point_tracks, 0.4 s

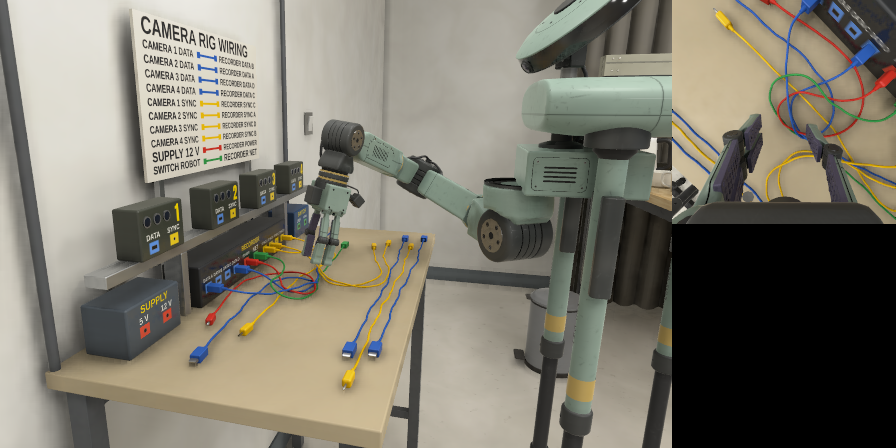R -44 60 999, -24 97 9, -49 -21 84, 56. Base. Camera 381, 0 -97 -23
0: (327.5, 196.0, 0.988)
1: (322.5, 256.1, 0.967)
2: (306.0, 246.8, 1.031)
base: (0.000, 0.000, 0.000)

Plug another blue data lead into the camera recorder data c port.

0: (334.5, 205.5, 0.900)
1: (337.3, 272.0, 0.878)
2: (308.8, 263.1, 0.928)
